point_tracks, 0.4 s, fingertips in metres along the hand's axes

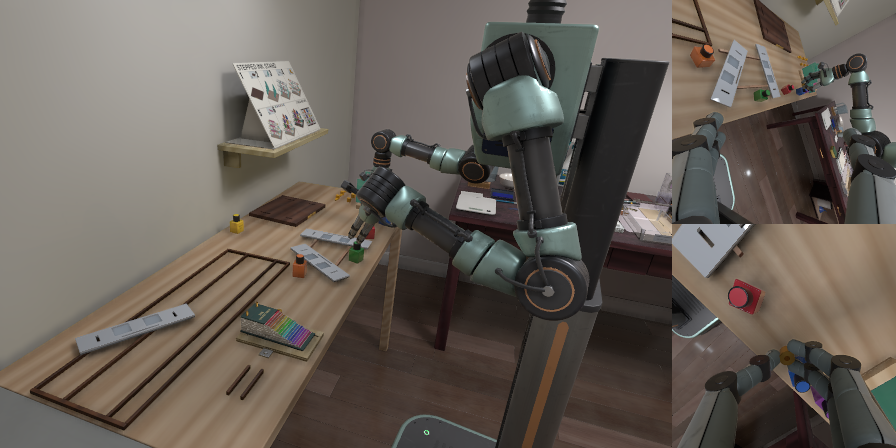R 147 -64 1535, -6 92 39, -54 -36 76, 6, tips 0 -12 145, 12 12 147, -12 11 146. L 87 -29 1025, 2 13 99, 55 -83 10, 126, tips 0 75 145, 12 -74 147, -12 -74 147. Base. Camera 615, 5 -92 -39
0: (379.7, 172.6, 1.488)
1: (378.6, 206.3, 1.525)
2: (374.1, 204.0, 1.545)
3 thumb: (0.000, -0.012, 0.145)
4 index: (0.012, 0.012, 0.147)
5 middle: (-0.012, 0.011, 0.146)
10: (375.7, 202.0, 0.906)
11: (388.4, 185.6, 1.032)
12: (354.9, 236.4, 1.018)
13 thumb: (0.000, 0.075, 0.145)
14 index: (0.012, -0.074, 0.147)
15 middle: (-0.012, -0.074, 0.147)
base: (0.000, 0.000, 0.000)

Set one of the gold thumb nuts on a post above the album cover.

0: (379.9, 168.4, 1.483)
1: (378.3, 202.1, 1.521)
2: (374.9, 200.4, 1.537)
3 thumb: (0.000, -0.004, 0.142)
4 index: (0.012, 0.006, 0.144)
5 middle: (-0.012, 0.006, 0.144)
10: (375.5, 201.9, 0.906)
11: (388.3, 185.5, 1.032)
12: (354.8, 236.4, 1.017)
14 index: (0.012, -0.073, 0.147)
